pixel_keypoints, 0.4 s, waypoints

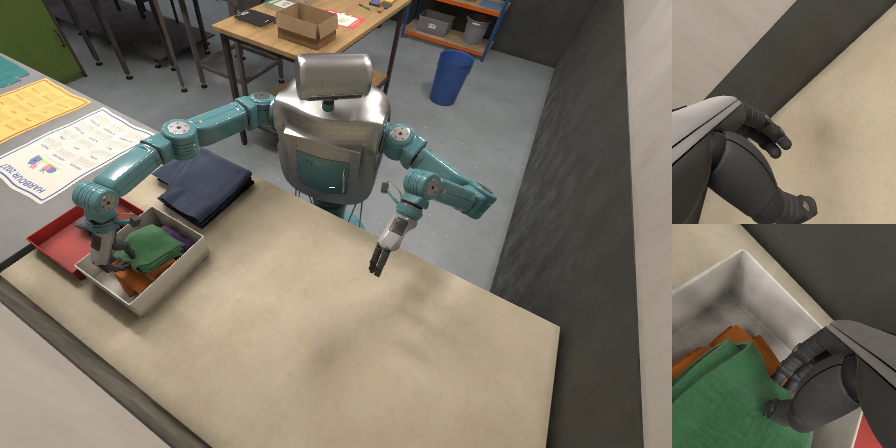R -592 103 895, 9 37 92, -49 82 -28, 14, tips 13 33 124, 21 62 125, 4 62 125. L 114 97 815, -17 74 65, 45 -53 72, 55, tips 15 -12 124, 21 -82 125, 5 -82 125. Base. Camera 1684, 7 -61 -79

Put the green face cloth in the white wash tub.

R261530502297545501284566490t503490500i500509500m500507500 L556504500547540503536569496t500500500i500500500m500500500 B500500500
